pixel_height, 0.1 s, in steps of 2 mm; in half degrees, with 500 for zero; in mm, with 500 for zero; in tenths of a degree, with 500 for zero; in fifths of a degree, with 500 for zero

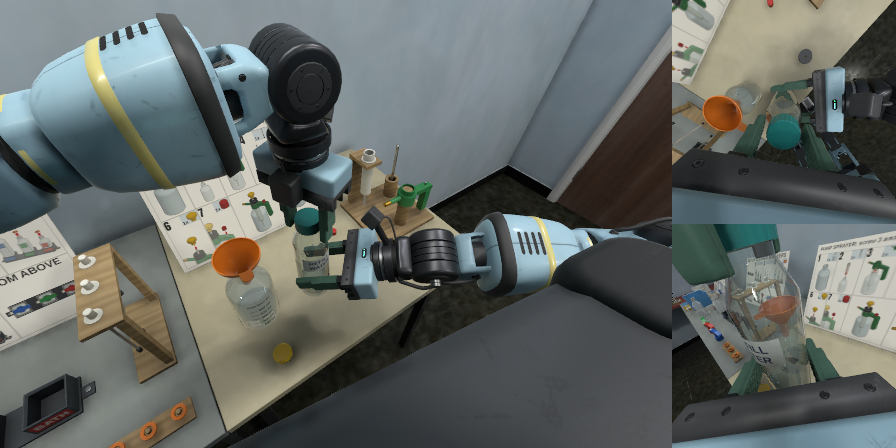R -49 425 289, -94 31 12, 13 -1 99, 55. L -40 313 286, 0 100 1, 86 1 -50, 50. Base. Head -24 47. Camera 1386, 0 74 68, 100 0 0

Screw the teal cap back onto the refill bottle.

R307266480500500500491 L307223538501464500500 E500500
